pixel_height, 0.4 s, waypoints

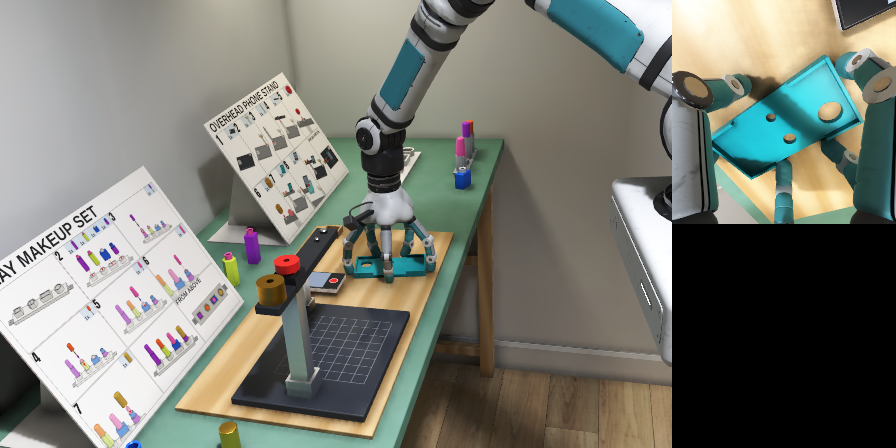R 38 647 1228, 0 100 0, 11 0 99, 82, tips 0 -58 147, 74 -24 146, 27 38 147, -25 35 147, -74 -24 147. Base. Camera 670, -4 42 91, 100 10 0

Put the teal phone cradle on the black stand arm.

R389260023500500500486t500512500i500500500m496495500r502497500l500501500 B500500500
